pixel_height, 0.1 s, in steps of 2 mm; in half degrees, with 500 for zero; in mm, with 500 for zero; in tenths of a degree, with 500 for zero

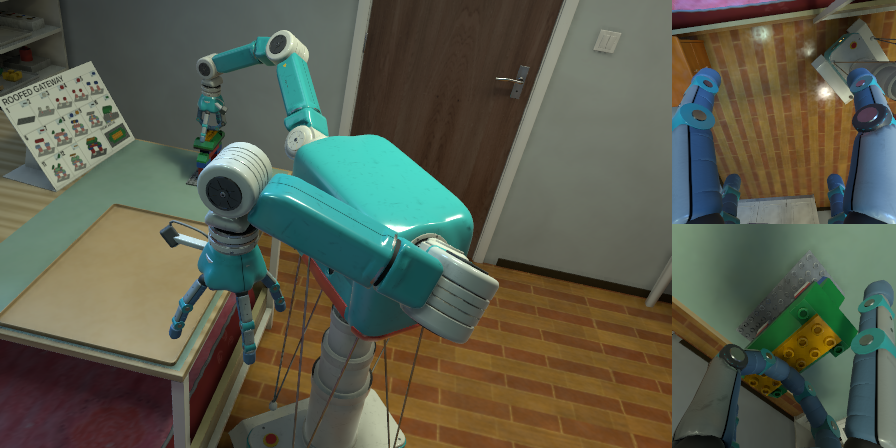R -307 776 1635, 1 100 1, -99 0 15, 0, tips 0 -4 110, 84 0 118, 0 5 111, -76 0 122. L -72 522 530, 0 100 -1, -47 0 88, 126, tips 0 73 123, 73 0 123, 0 -73 123, -73 0 123. Base. Camera 1702, 8 55 83, 99 -14 0

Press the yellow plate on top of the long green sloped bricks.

R210129463500500500501t500504497i501500500m500492494r501500500 L229316590 B500500500
